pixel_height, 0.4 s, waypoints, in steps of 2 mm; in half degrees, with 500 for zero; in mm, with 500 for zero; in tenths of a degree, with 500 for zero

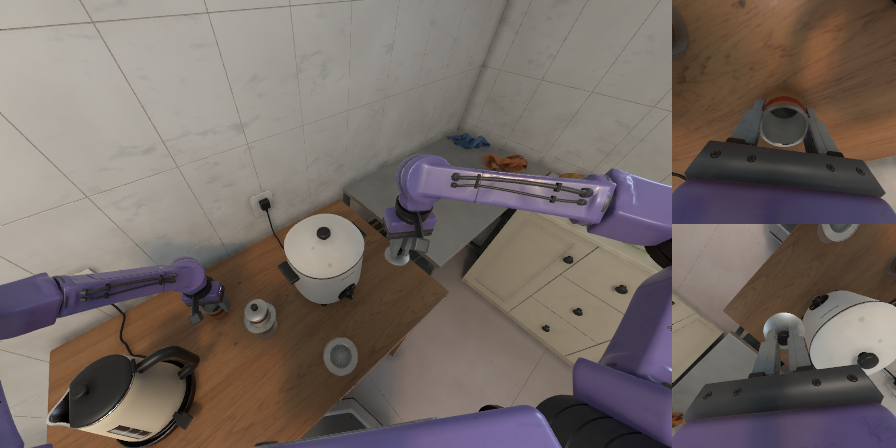R 151 457 332, 0 100 0, -99 0 -13, 16. L -381 733 305, 0 100 0, -99 0 -12, 54. Base. Camera 1520, 0 74 67, 100 0 0

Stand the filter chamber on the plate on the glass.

R398248532500500500493 L210286468500500500494 B500500500
